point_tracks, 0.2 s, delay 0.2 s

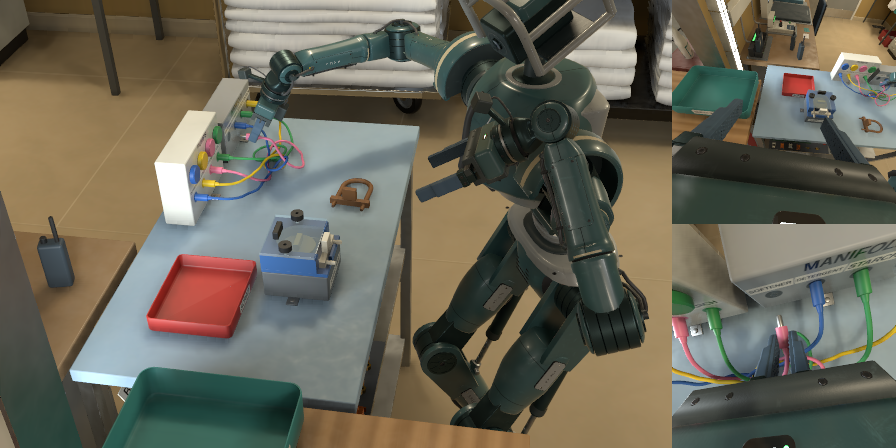R -197 -218 2181, -39 68 62, 19 -59 78, 14. L 150 -75 1410, -82 35 45, 24 -49 84, 110. Base. Camera 1189, -4 -80 -60
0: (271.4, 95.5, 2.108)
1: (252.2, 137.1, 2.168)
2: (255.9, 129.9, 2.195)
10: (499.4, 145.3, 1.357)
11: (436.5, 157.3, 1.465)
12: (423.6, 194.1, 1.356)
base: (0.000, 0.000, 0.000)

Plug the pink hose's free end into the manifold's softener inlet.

0: (259.4, 95.8, 2.114)
1: (241.4, 135.9, 2.180)
2: (243.6, 131.5, 2.196)
10: (499.0, 145.3, 1.357)
11: (436.1, 157.3, 1.465)
12: (423.2, 194.2, 1.356)
